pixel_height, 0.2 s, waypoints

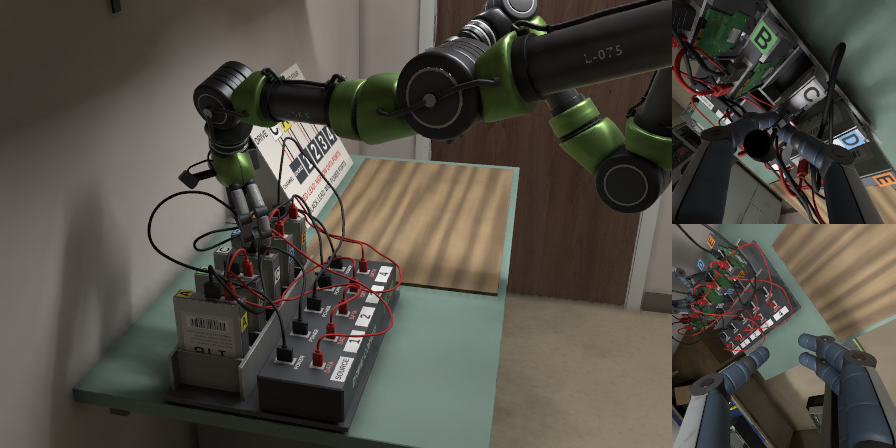R 164 381 1173, -33 92 -19, 70 38 61, 32, tips 0 -25 145, 12 24 147, -12 24 147. L -143 507 1034, 19 96 -19, -40 25 88, 11, tips 0 1 142, 12 -13 144, -12 -42 147. Base. Camera 690, -1 43 90, 100 2 0

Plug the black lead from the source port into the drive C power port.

R436129308500500500500t500500500i500500500m500500500 L249237181501500500489t500477484i500530483m500500500 B500501500
